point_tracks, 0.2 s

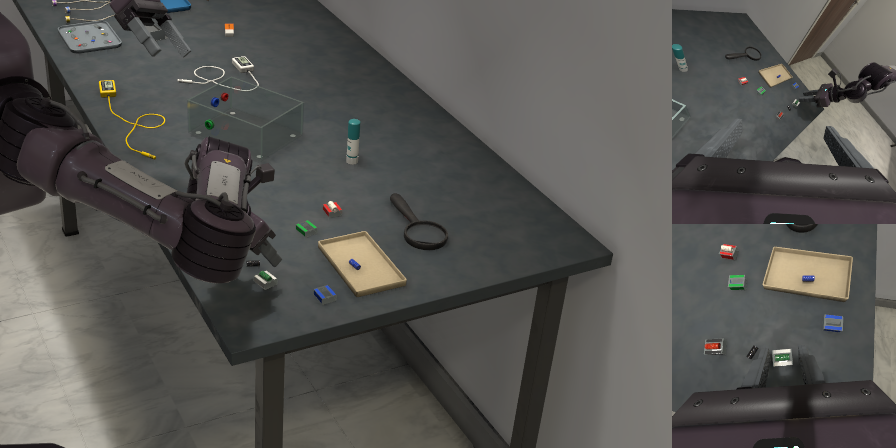R -122 50 1942, 38 52 76, 65 43 -62, 37. L -308 -322 2060, 59 80 -9, -32 13 -94, 110. Camera 1172, 4 -84 -54
0: (233.5, 215.5, 1.851)
1: (254.9, 244.3, 1.960)
2: (275.1, 259.1, 1.925)
10: (130.5, -3.4, 2.071)
11: (150.9, 47.1, 1.999)
12: (183.7, 48.4, 2.121)

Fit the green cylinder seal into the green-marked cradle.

0: (228.2, 223.3, 1.855)
1: (249.0, 251.9, 1.965)
2: (269.3, 266.8, 1.930)
10: (130.6, -3.4, 2.071)
11: (151.1, 47.1, 1.999)
12: (183.8, 48.4, 2.121)
